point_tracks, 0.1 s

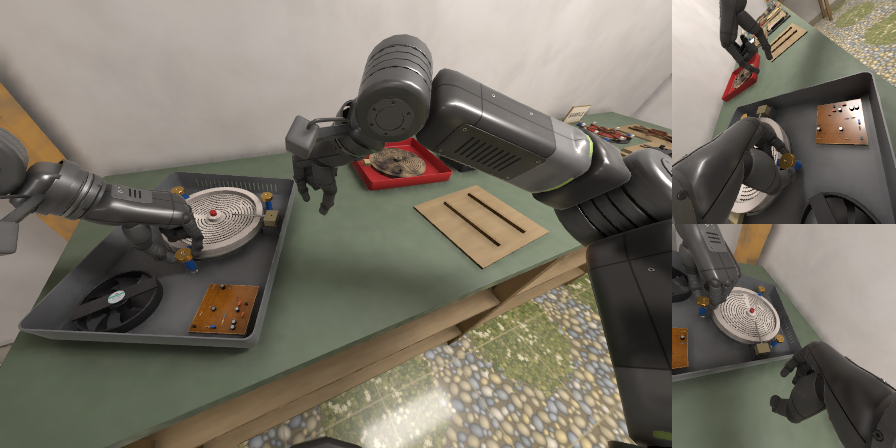R -38 -40 399, -6 71 70, -69 -54 48, 19, tips 15 23 124, 15 70 126, 6 44 74, -10 40 67, -21 39 59. L -258 49 378, -6 71 70, -84 35 -43, 8, tips 15 -30 124, 16 -63 126, 7 -44 67, -10 -40 59, -21 -40 54. Base. Head -12 28. Camera 386, 6 -71 -70
0: (313.2, 133.8, 0.315)
1: (320.8, 205.7, 0.390)
2: (306.9, 195.2, 0.409)
3: (0.015, 0.023, 0.124)
4: (0.015, 0.070, 0.126)
5: (0.006, 0.044, 0.074)
6: (-0.010, 0.040, 0.067)
7: (-0.021, 0.039, 0.059)
10: (144.2, 195.8, 0.294)
11: (172.6, 255.6, 0.372)
12: (191.5, 248.9, 0.384)
13: (0.015, -0.030, 0.124)
14: (0.016, -0.063, 0.126)
15: (0.007, -0.044, 0.067)
16: (-0.010, -0.040, 0.059)
17: (-0.021, -0.040, 0.054)
base: (0.000, 0.000, 0.000)
head: (-0.201, 0.481)

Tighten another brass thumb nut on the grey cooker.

0: (313.4, 133.9, 0.315)
1: (321.0, 205.8, 0.390)
2: (307.0, 195.2, 0.409)
3: (0.015, 0.024, 0.124)
5: (0.006, 0.043, 0.074)
6: (-0.010, 0.041, 0.066)
7: (-0.021, 0.039, 0.060)
10: (143.9, 195.4, 0.294)
11: (175.4, 252.8, 0.376)
12: (188.6, 251.2, 0.380)
13: (0.016, -0.047, 0.118)
14: (0.018, -0.045, 0.119)
15: (0.007, -0.044, 0.064)
16: (-0.010, -0.041, 0.057)
17: (-0.021, -0.041, 0.052)
